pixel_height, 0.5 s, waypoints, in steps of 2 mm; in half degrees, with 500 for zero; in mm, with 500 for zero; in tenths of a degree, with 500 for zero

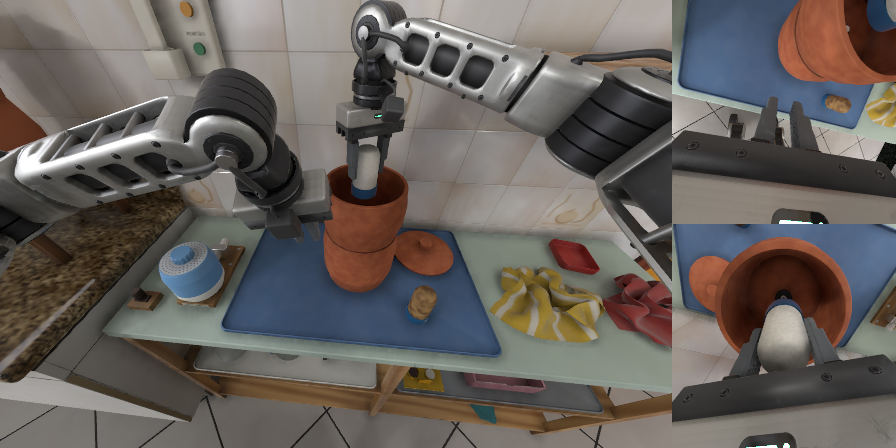R 60 221 405, 0 100 0, -91 0 -41, 49. L -47 258 258, 17 93 32, 98 -17 -1, 17. Base. Camera 1346, 0 67 74, 100 0 0

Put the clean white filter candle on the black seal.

R363195531500500500490 L306233544 B500500500
